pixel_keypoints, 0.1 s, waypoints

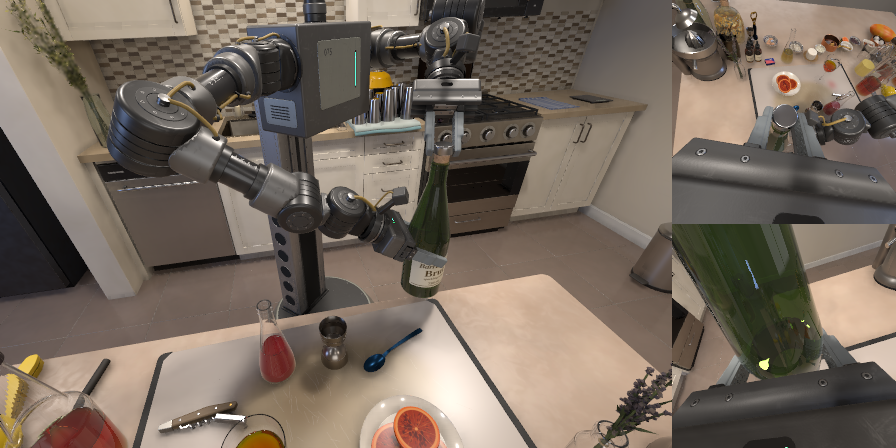R 192 47 624, 89 32 31, 10 54 -84, 81. L 179 -128 514, -11 95 -27, -98 -7 17, 31. Camera 535, -3 -84 -55

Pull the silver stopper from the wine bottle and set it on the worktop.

R542503499585512492601552506 L606272535592355534616356537
